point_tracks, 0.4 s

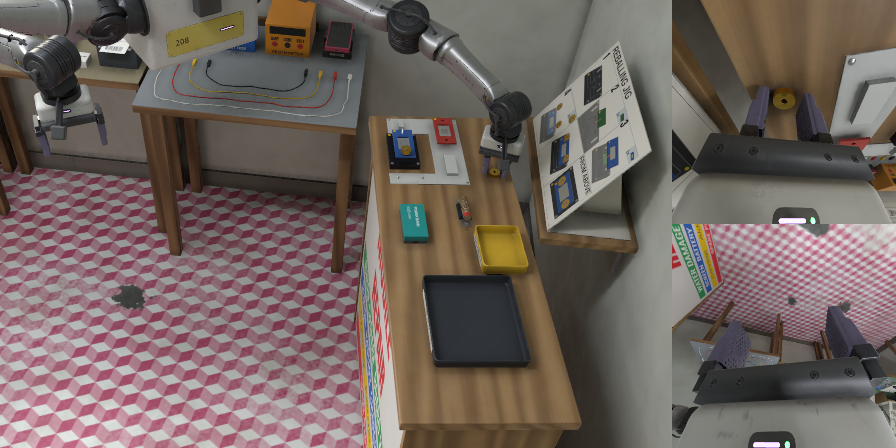R -497 -159 1479, -1 72 70, -94 24 -26, 94. L 391 -138 1905, -5 70 71, -95 -26 19, 36. Base. Camera 1262, 5 -70 -71
0: (58.7, 86.6, 1.395)
1: (103.9, 133.3, 1.494)
2: (42.5, 145.9, 1.464)
10: (504.7, 128.0, 1.820)
11: (483.5, 163.8, 1.911)
12: (506.2, 169.4, 1.900)
base: (0.000, 0.000, 0.000)

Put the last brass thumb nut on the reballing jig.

0: (58.6, 86.5, 1.395)
1: (103.9, 133.3, 1.494)
2: (42.5, 145.8, 1.464)
10: (503.6, 131.5, 1.827)
11: (482.6, 167.0, 1.918)
12: (505.2, 172.6, 1.907)
